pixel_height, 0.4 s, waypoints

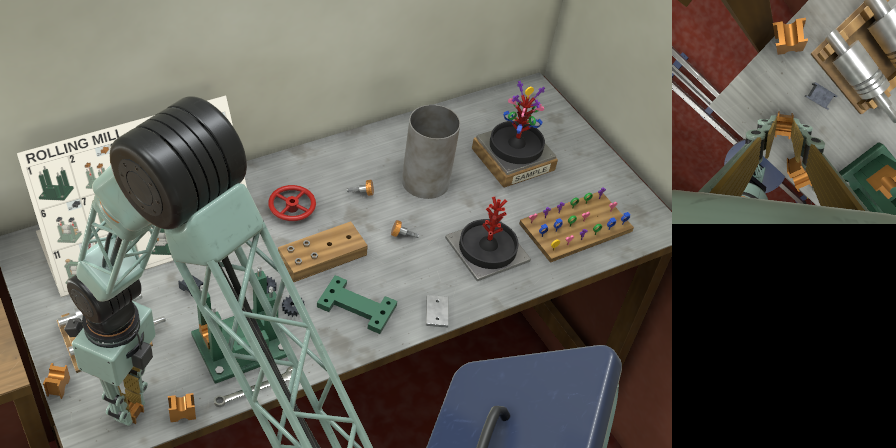R -305 1582 977, 0 100 0, 42 0 91, 28. Base. Camera 1611, 3 74 67, 100 -4 0

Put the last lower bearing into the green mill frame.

R137378088500507500472 B500500500
